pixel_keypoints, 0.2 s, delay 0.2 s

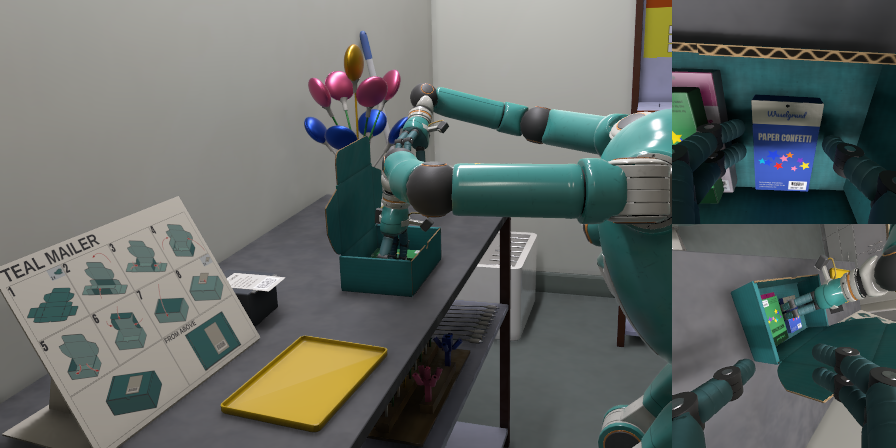R 178 -131 1861, -21 83 -52, -47 -55 -69, 49, tips 0 -34 146, 12 32 147, -12 33 147. L 117 99 1676, -7 94 32, -37 28 -89, 66, tips 0 42 145, 12 -42 146, -12 -41 146. Base. Camera 593, -6 -96 -28

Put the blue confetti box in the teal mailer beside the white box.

R575361511570421497556385503t500500500i500500500m500500500 L570497495556586494569564498t500501500m500499500 B500500500
